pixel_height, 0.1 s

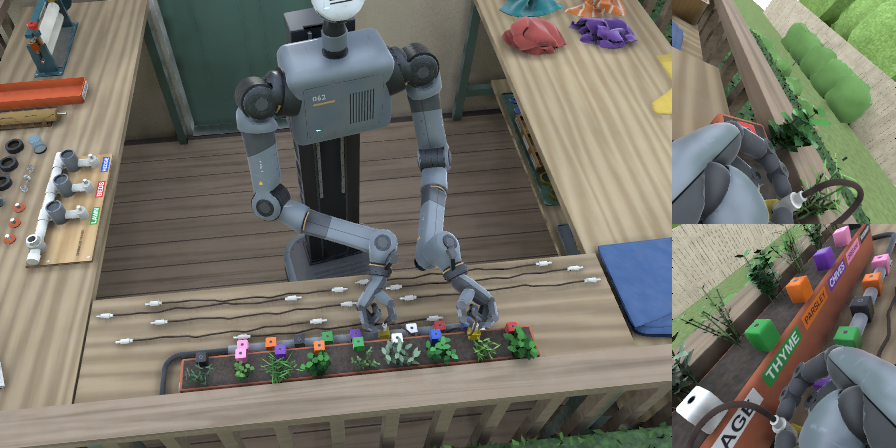R 88 1356 691, 46 52 -72, -89 22 -41, 0, tips 17 35 108, 25 57 109, 6 45 63, -14 43 57. L 304 1288 652, -20 25 -95, -97 -19 15, 0, tips 16 -35 108, 25 -57 109, 6 -45 63, -14 -44 57. Base. Camera 1412, -2 80 61, 100 3 0

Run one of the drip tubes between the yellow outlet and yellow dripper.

R383328048t503507498i499490493m500500500r500501500 L474328119506500498500t502491496i499509494m500500500r500500500 B500500500
